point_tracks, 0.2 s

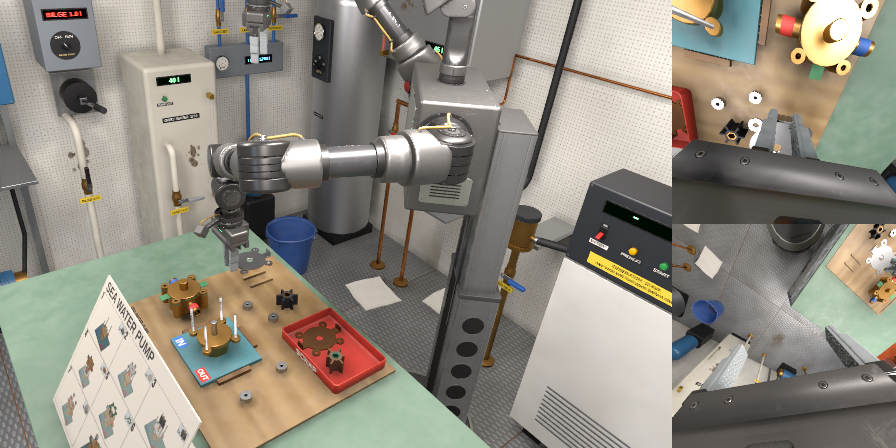R -221 -490 1523, -7 86 51, -9 50 -86, 110. L -267 101 1340, -7 86 51, -60 -45 67, 20. Base. Camera 909, 7 -86 -51
0: (258.0, 8.8, 1.462)
1: (263.0, 48.2, 1.579)
2: (253.3, 58.3, 1.467)
10: (228.5, 222.0, 1.278)
11: (226.4, 258.8, 1.353)
12: (233.6, 266.5, 1.326)
base: (0.000, 0.000, 0.000)

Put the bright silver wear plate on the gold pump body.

0: (258.2, 8.7, 1.461)
1: (263.2, 48.1, 1.578)
2: (253.5, 58.2, 1.466)
10: (218.0, 225.6, 1.214)
11: (218.4, 266.0, 1.282)
12: (222.2, 270.1, 1.269)
